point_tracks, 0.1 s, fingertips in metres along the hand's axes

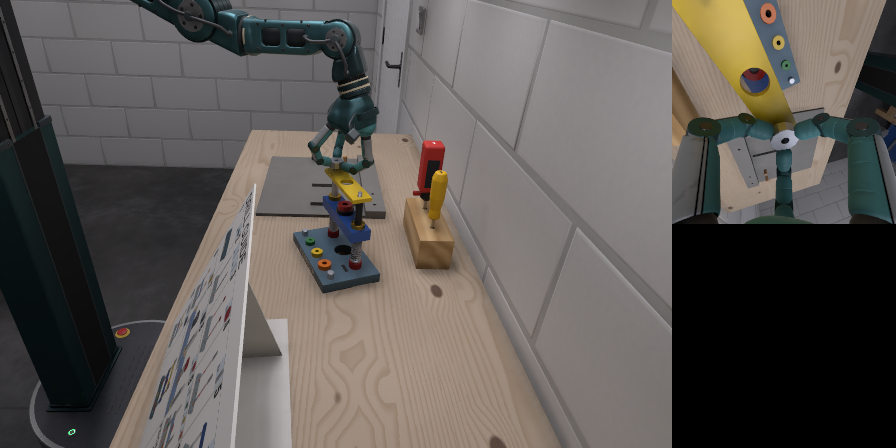R -2 -119 918, -29 74 61, -80 -53 26, 26, tips 0 -21 134, 18 11 135, -18 10 135. Base. Camera 547, 4 -86 -51
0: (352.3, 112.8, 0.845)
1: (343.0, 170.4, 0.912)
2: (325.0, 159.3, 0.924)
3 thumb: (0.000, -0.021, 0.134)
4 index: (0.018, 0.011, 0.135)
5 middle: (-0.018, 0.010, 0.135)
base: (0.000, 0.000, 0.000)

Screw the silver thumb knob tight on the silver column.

0: (347.2, 113.9, 0.835)
1: (338.4, 169.0, 0.910)
2: (330.7, 159.8, 0.926)
3 thumb: (0.000, -0.014, 0.132)
4 index: (0.008, 0.005, 0.129)
5 middle: (-0.007, 0.005, 0.129)
